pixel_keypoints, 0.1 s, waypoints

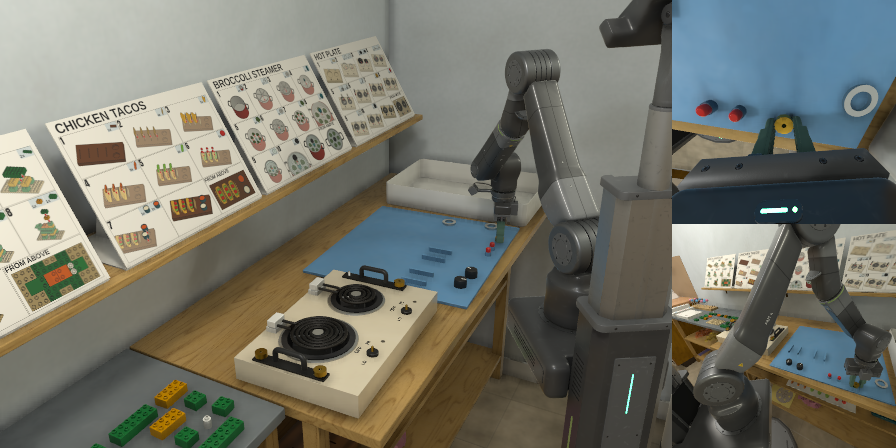R 495 38 1913, 4 92 39, 22 -39 89, 25. Base. Camera 830, -3 -92 -39

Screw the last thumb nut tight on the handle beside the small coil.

R663454496661512502661508490 B501500500
